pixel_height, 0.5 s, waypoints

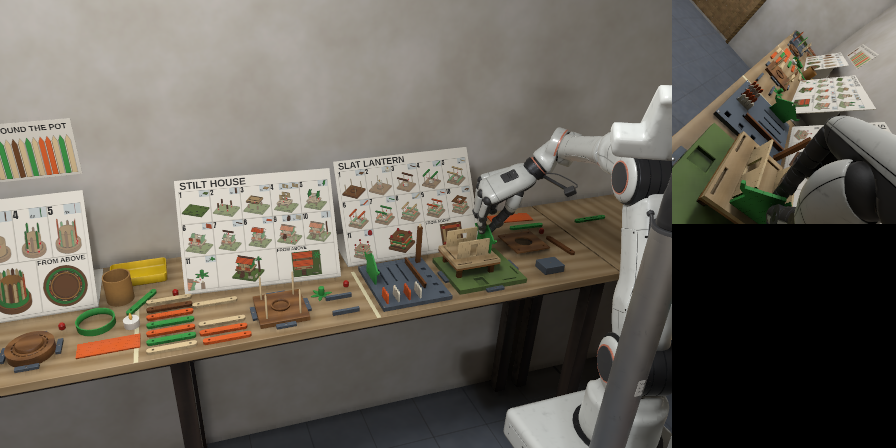R 410 749 1401, -16 96 23, -97 -11 -22, 0, tips 21 53 176, 24 77 178, 9 64 89, -14 60 80, -31 60 72. Base. Camera 871, 0 46 89, 100 1 0

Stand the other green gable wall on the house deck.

R485227122500500500507t500493500i498509500m500498510r500498508l501498508 B500500500
